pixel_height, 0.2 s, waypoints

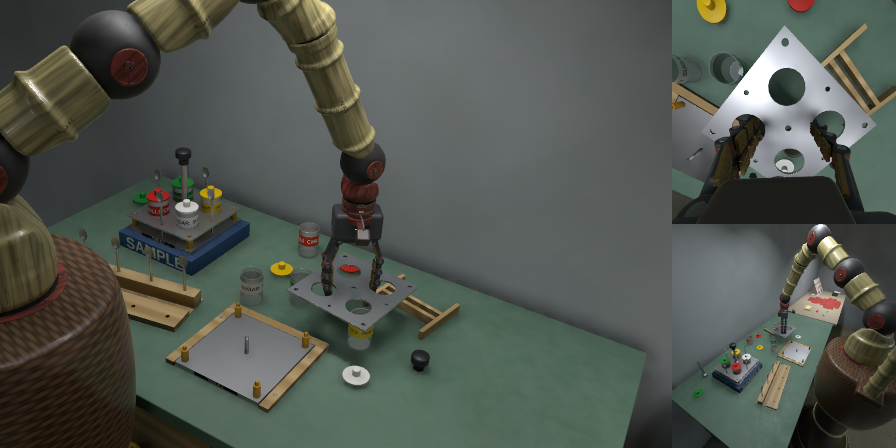R 93 791 1130, 1 100 1, 99 -1 13, 78. Base. Camera 896, 4 50 87, 100 -8 0

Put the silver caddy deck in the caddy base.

R325291106499497501492 B500500500
